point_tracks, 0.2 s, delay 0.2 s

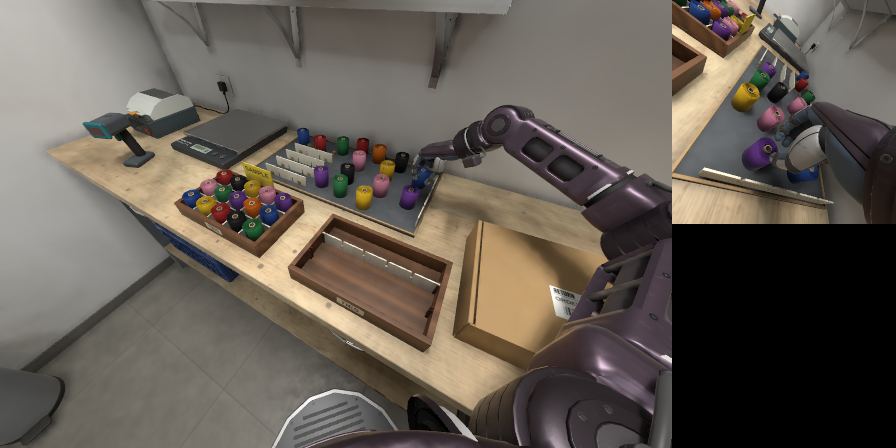R 222 -118 576, -6 63 77, -70 -58 42, 16, tips 12 25 105, 20 53 105, 5 53 105, -9 34 56, -18 32 50. Base. Camera 459, 0 -68 -73
0: (441.6, 133.5, 0.483)
1: (427.4, 180.8, 0.569)
2: (415.6, 173.9, 0.583)
3: (0.012, 0.025, 0.105)
4: (0.020, 0.053, 0.105)
5: (0.005, 0.053, 0.105)
6: (-0.009, 0.034, 0.056)
7: (-0.018, 0.032, 0.050)
base: (0.000, 0.000, 0.000)

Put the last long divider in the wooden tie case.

0: (452.4, 134.7, 0.529)
1: (438.1, 178.1, 0.615)
2: (425.6, 173.3, 0.625)
3: (0.012, 0.025, 0.104)
4: (0.020, 0.054, 0.105)
6: (-0.009, 0.034, 0.055)
7: (-0.018, 0.032, 0.049)
